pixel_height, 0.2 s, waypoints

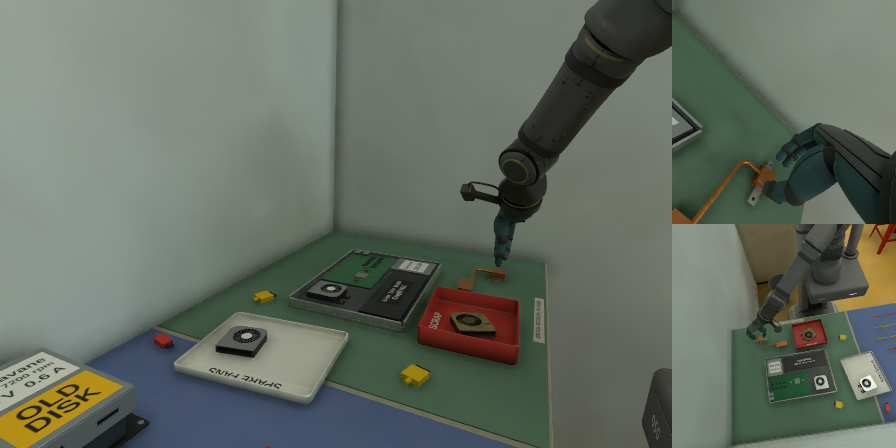R 301 244 709, -6 100 3, 42 0 91, 29, tips 12 18 104, 17 60 106, 4 60 105. Base. Camera 284, 1 26 97, 100 -2 0

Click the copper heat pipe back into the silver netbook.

R498258037500499500499t500500501i500500500m500500500 B500500500
